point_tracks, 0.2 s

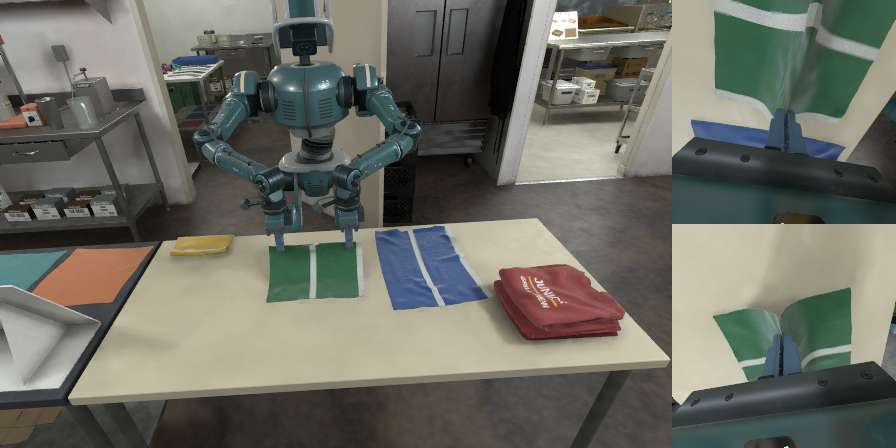R -162 65 1098, 5 85 53, -4 -52 85, 2. L 38 54 1095, 6 84 54, -4 -53 84, 3. Base. Camera 1524, -5 -85 -53
0: (274.0, 209.4, 1.035)
1: (279.2, 247.3, 1.089)
2: (279.8, 243.0, 1.108)
10: (346.6, 205.8, 1.031)
11: (347.9, 239.4, 1.105)
12: (348.5, 243.8, 1.086)
base: (0.000, 0.000, 0.000)

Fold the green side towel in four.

0: (273.3, 197.5, 1.034)
1: (278.5, 235.6, 1.090)
2: (279.1, 231.8, 1.107)
10: (346.2, 194.8, 1.025)
11: (347.6, 228.9, 1.100)
12: (348.1, 233.8, 1.079)
